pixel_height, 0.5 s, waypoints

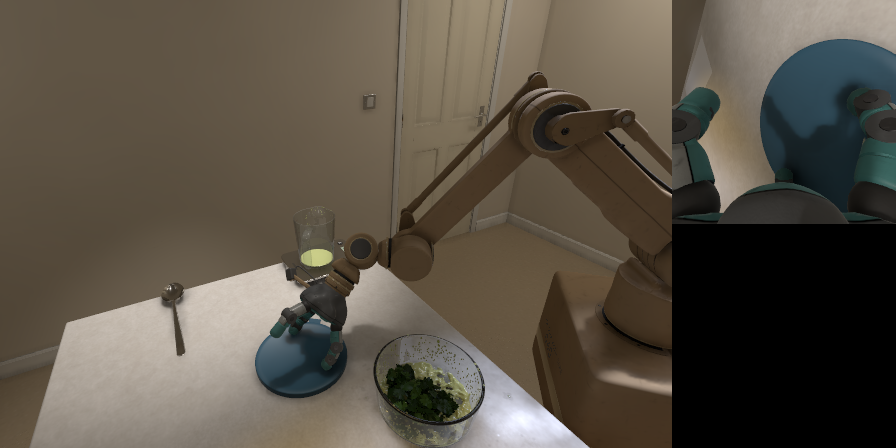R -88 525 530, -60 64 -48, 50 76 40, 119, tips 0 -71 120, 61 35 120, -60 35 120. Camera 582, -1 45 89, 100 3 0

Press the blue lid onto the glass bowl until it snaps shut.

R304340051499524501510t500500500i506504498m493503498
